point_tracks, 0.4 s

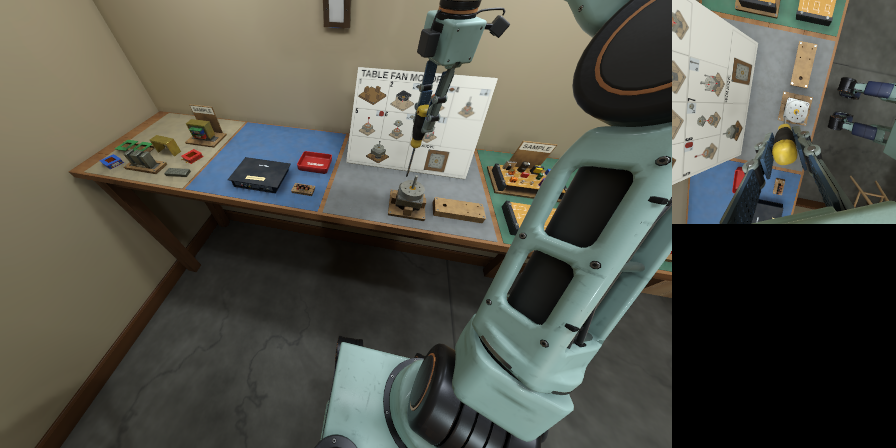R 208 -247 537, 1 61 79, 24 77 -59, 31. Base. Camera 522, 0 -63 -78
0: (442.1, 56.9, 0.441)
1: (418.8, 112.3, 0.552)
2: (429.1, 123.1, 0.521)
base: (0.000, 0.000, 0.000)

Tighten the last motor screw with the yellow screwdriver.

0: (458.1, 57.6, 0.436)
1: (433.6, 117.0, 0.536)
2: (440.1, 120.7, 0.525)
